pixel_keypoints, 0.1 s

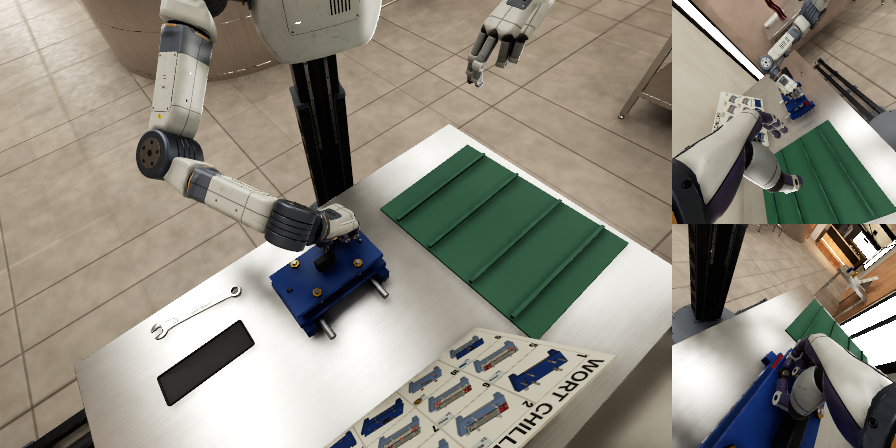R -1 35 786, 10 57 81, 62 -68 40, 6, tips 17 32 106, 18 62 108, 7 44 74, -10 40 66, -21 39 59. L 286 -288 652, 10 57 81, 77 -56 29, 70, tips 15 -5 125, 24 -89 125, 6 -89 125, -10 -40 66, -22 -40 59. Base. Camera 745, -10 -57 -82

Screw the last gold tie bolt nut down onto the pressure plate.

R491474500494525505502520495t502512494i503486493m500500497r500500497l501500497 L672160500669249501636283498t500500500i500500500m500499500l500500500 B500500500
